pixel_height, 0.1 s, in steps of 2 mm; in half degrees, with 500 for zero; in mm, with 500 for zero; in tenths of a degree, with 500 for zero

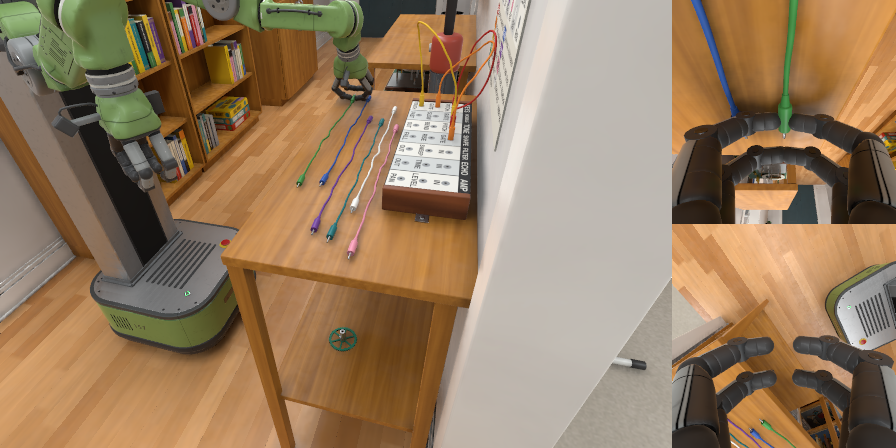R -313 321 541, 0 100 0, -69 0 72, 16, tips 19 -16 130, 18 16 131, -18 15 131, -18 -16 131. L 40 413 1150, 12 90 42, -96 -1 28, 5, tips 18 11 130, 18 -11 130, -18 -5 129, -18 5 129. Base. Camera 1183, -3 61 79, 100 4 0

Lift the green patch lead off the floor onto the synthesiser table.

R152181431500500500499t500500500i500500500m500500500r500500500 L354095384500500500495t501489494i499518488m500515489r500485490
